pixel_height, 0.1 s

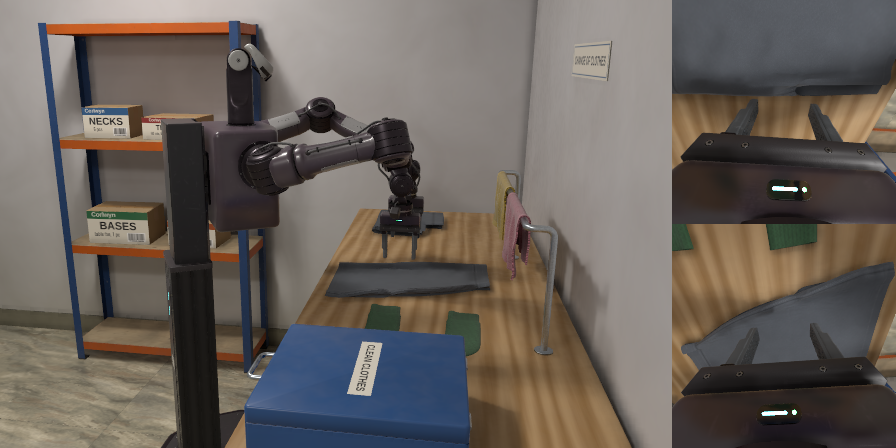R 183 550 1706, 0 100 0, -98 0 19, 71. L 224 549 1923, 0 100 0, -98 0 18, 70. Base. Camera 674, 0 26 97, 100 0 0

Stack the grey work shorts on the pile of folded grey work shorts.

R398258109 L404237109 B500500500
